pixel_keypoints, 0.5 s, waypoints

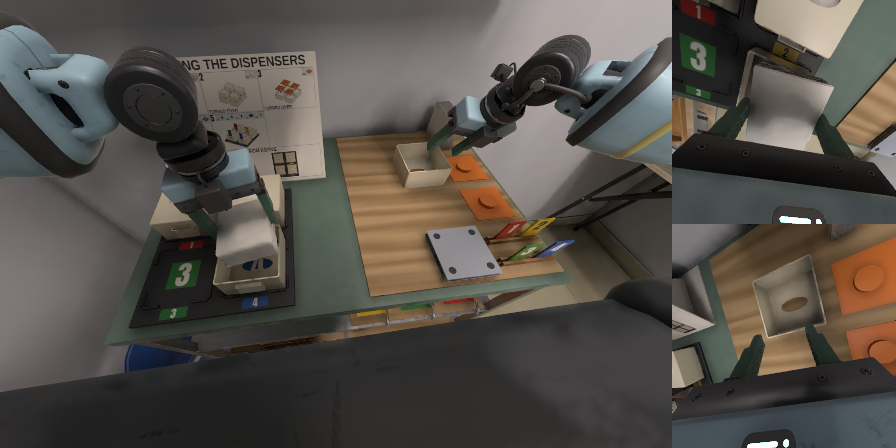R 252 -178 519, -27 20 94, 96 9 25, 58. L -161 -1 389, 9 61 78, 95 -28 11, 87. Base. Head -8 55. Camera 1303, 0 -57 -82

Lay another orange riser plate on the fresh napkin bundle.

R672324670623383645650381619 L370445499430511503374522517 B500500500
